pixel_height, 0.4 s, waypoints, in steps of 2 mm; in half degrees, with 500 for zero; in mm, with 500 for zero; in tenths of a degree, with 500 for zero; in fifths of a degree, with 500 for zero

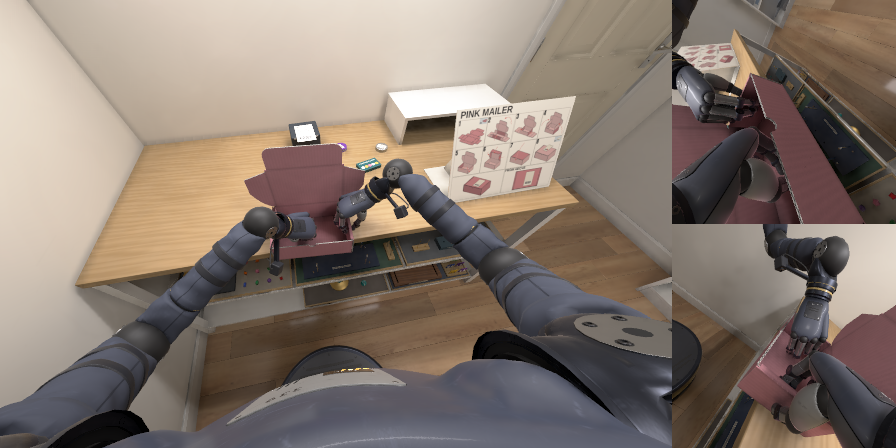R 36 566 392, -9 100 -1, -98 -9 -19, 10, tips 15 30 124, 24 56 126, 7 56 126, -10 40 66, -21 38 60. L -113 589 374, -27 88 38, -95 -17 -28, 5, tips 15 -36 125, 24 -57 125, 6 -57 126, -10 -40 66, -21 -39 60. Base. Head -10 55. Camera 1412, 0 81 58, 100 0 0

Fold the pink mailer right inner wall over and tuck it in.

R347230414500500500490t503525491i497487494m499488494r500500497l500501497 L298238404498500502510t501499499i506480503m500499500r500500500l500501500
